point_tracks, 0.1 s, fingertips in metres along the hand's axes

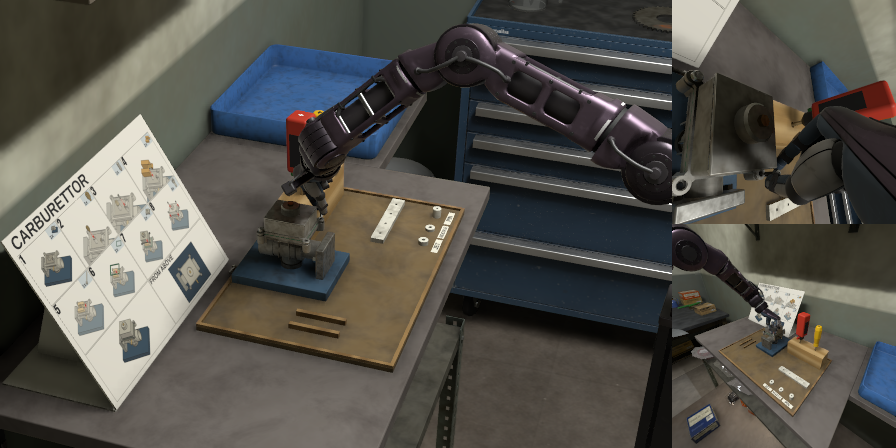R -29 -31 1892, 27 74 62, -49 -44 75, 1, tips 12 29 104, 13 47 106, 6 37 59, -8 34 53, -18 34 48. Base. Camera 2002, 1 -85 -53
0: (297.3, 149.6, 1.818)
1: (321.0, 207.5, 1.885)
2: (315.2, 202.3, 1.900)
3 thumb: (0.012, 0.029, 0.104)
4 index: (0.013, 0.047, 0.106)
5 middle: (0.006, 0.037, 0.059)
6 ring: (-0.008, 0.034, 0.053)
7 little: (-0.018, 0.034, 0.048)
base: (0.000, 0.000, 0.000)

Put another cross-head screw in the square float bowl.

0: (296.9, 150.8, 1.819)
1: (320.5, 208.7, 1.886)
2: (314.8, 203.5, 1.901)
3 thumb: (0.013, 0.031, 0.104)
4 index: (0.014, 0.044, 0.105)
7 little: (-0.018, 0.034, 0.047)
